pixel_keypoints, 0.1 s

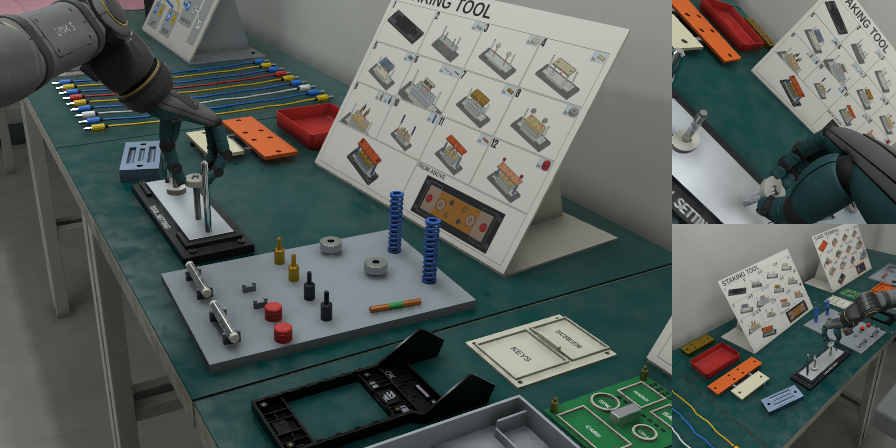R -171 -61 963, -1 91 42, 90 -18 41, 18, tips 14 22 105, 18 53 105, 4 53 106. Base. Camera 434, 1 -91 -42

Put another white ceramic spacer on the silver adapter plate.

R355314513352457516371453509t501509498i500495498m500495498
